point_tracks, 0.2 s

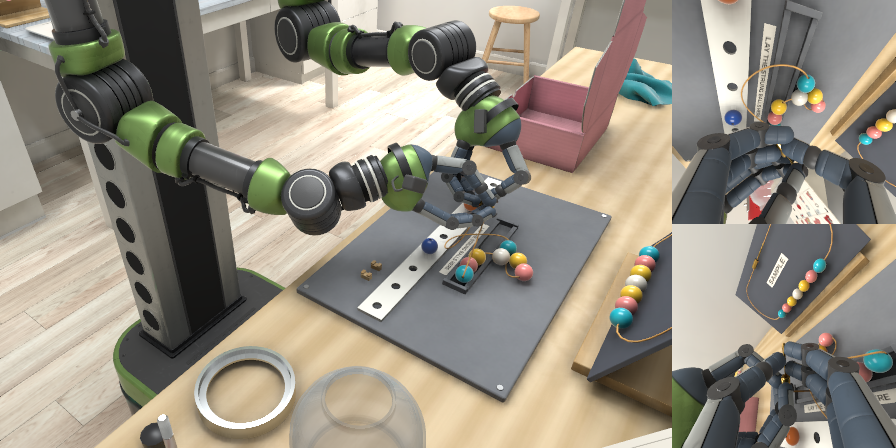R 202 -27 746, 95 30 7, -31 95 8, 0, tips 0 -7 145, 12 8 147, -12 7 147. L 211 -26 782, -2 99 10, 86 6 -50, 0, tips 0 6 128, 12 0 129, -12 -9 132. Base. Camera 523, 0 -81 -59
0: (400.2, 175.6, 0.737)
1: (485.3, 195.9, 0.745)
2: (480.5, 209.9, 0.747)
3: (0.000, -0.007, 0.145)
4: (0.012, 0.008, 0.147)
5: (-0.012, 0.007, 0.147)
10: (486.4, 120.1, 0.770)
11: (489.7, 205.4, 0.777)
12: (475.8, 204.8, 0.787)
13: (0.000, 0.006, 0.128)
14: (0.012, 0.000, 0.129)
15: (-0.012, -0.009, 0.132)
base: (0.000, 0.000, 0.000)

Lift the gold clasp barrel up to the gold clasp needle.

0: (399.8, 175.6, 0.740)
1: (484.4, 195.8, 0.749)
2: (479.6, 209.7, 0.750)
3: (0.000, 0.007, 0.139)
4: (0.012, -0.003, 0.143)
5: (-0.012, -0.003, 0.142)
10: (486.7, 119.8, 0.768)
11: (490.1, 205.3, 0.775)
12: (476.1, 204.6, 0.785)
13: (0.000, -0.002, 0.123)
14: (0.012, 0.004, 0.126)
15: (-0.012, 0.003, 0.125)
